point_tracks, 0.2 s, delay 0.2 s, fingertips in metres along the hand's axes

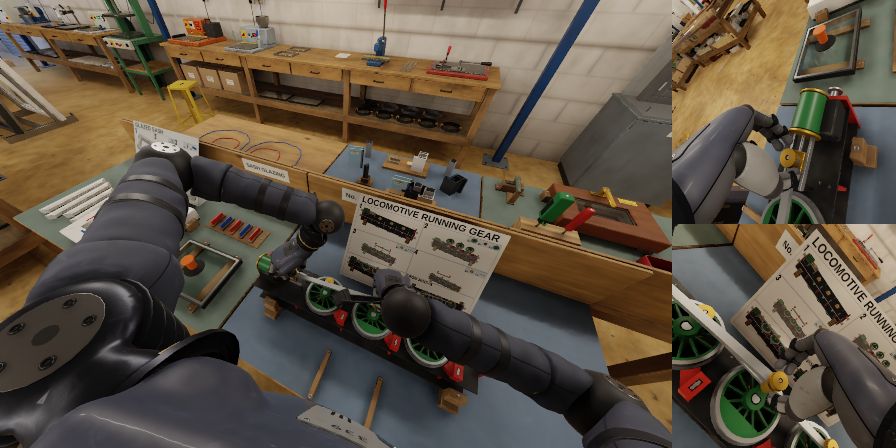R 107 186 558, 0 67 74, 16 -73 66, 31, tips 15 24 124, 24 69 125, 6 69 125, -10 41 60, -22 39 55. L -122 127 612, 0 67 74, 96 -21 19, 31, tips 15 -24 124, 24 -69 125, 6 -69 125, -10 -40 61, -22 -40 55. Base. Camera 720, 0 -67 -74
0: (386.3, 273.4, 0.469)
1: (377.8, 307.5, 0.542)
2: (378.4, 288.2, 0.575)
3 thumb: (0.015, 0.024, 0.124)
4 index: (0.024, 0.069, 0.125)
5 middle: (0.006, 0.069, 0.125)
6 ring: (-0.010, 0.041, 0.060)
7 little: (-0.022, 0.039, 0.055)
10: (283.0, 243.0, 0.523)
11: (299.7, 267.2, 0.617)
12: (281.2, 271.8, 0.608)
13 thumb: (0.015, -0.024, 0.124)
14 index: (0.024, -0.069, 0.125)
15 middle: (0.006, -0.069, 0.125)
16 ring: (-0.010, -0.040, 0.061)
17 little: (-0.022, -0.040, 0.055)
base: (0.000, 0.000, 0.000)

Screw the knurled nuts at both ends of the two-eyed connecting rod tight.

0: (386.3, 273.3, 0.470)
1: (382.4, 307.3, 0.542)
2: (374.1, 288.3, 0.575)
3 thumb: (0.015, 0.023, 0.125)
6 ring: (-0.010, 0.040, 0.065)
7 little: (-0.022, 0.039, 0.059)
10: (283.3, 243.0, 0.524)
11: (298.4, 264.2, 0.624)
12: (282.8, 275.0, 0.601)
15 middle: (0.006, -0.070, 0.125)
16 ring: (-0.010, -0.040, 0.065)
17 little: (-0.022, -0.040, 0.058)
